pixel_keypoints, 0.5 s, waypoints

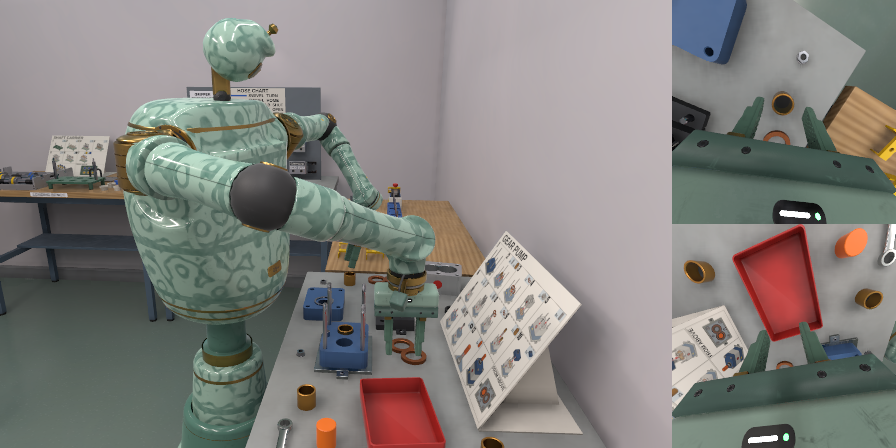R 125 228 882, 0 96 28, -100 -1 5, 42. L 45 117 1518, -25 94 23, -18 -28 94, 54. Base. Camera 621, 0 -96 -28

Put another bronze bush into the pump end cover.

L522518508510564508514577508
